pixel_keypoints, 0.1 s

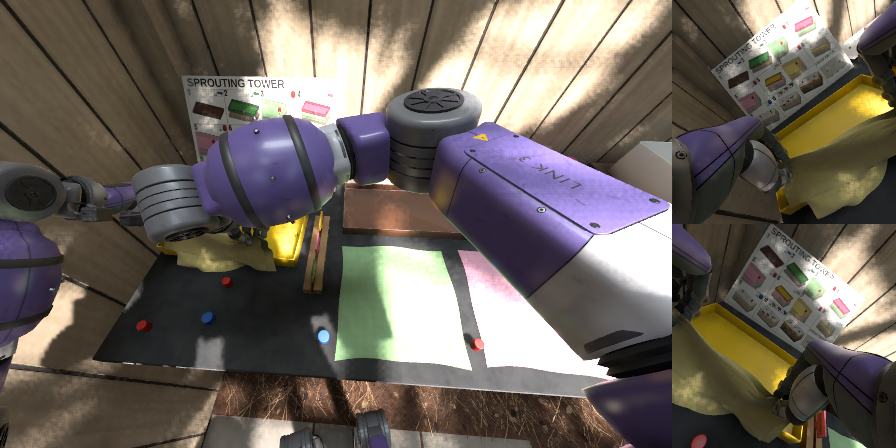R -177 19 465, 0 63 78, 11 -77 63, 2, tips 15 30 124, 21 45 124, 5 48 125, -12 47 122. L -359 1 477, 0 62 78, -11 78 -62, 2, tips 15 -43 121, 21 -58 124, 4 -61 124, -13 -57 122. Base. Camera 483, 0 -63 -78

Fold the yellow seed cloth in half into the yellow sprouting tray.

R396447520414515521417506512t501510498i499495498m500497499r500500500 L295433518333501519337493511t500499500i500501500m500500500r500500500 B500500500
